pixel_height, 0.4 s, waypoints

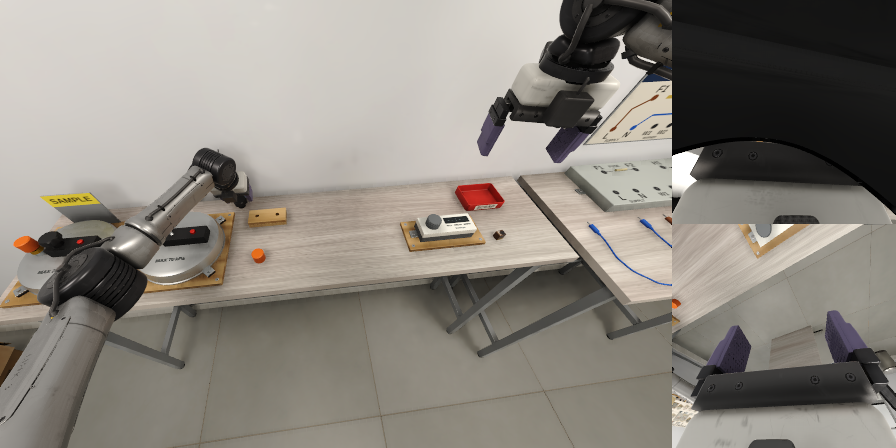R 284 224 333, 0 100 0, 99 0 -16, 94. L -302 549 553, -4 93 37, 99 0 12, 59. Base. Camera 592, 0 78 62, 100 0 0

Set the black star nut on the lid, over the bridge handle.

R520145368 L239198028500500499500 B500500500
